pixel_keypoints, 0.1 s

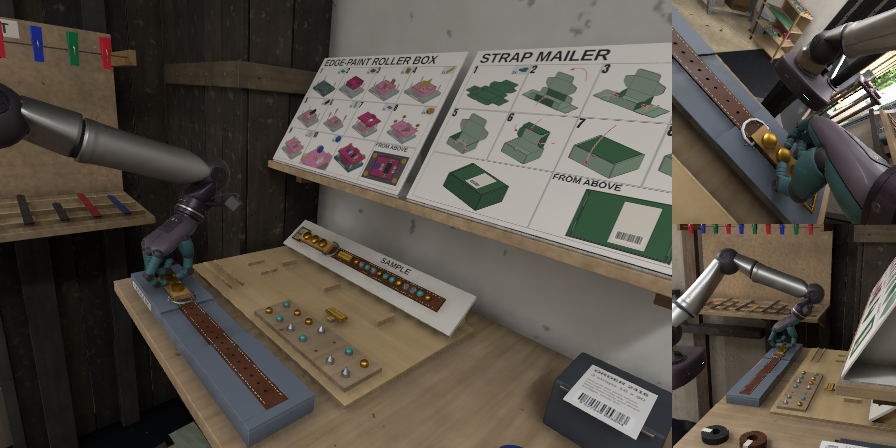R -328 120 764, -8 95 30, -55 21 -81, 10, tips 17 29 106, 18 64 108, 6 43 73, -10 40 65, -21 39 59. Base. Camera 402, 8 -95 -30

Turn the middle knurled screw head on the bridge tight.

R331503500340585496330591502t501501499i500499500m500500501r500500501l500500501
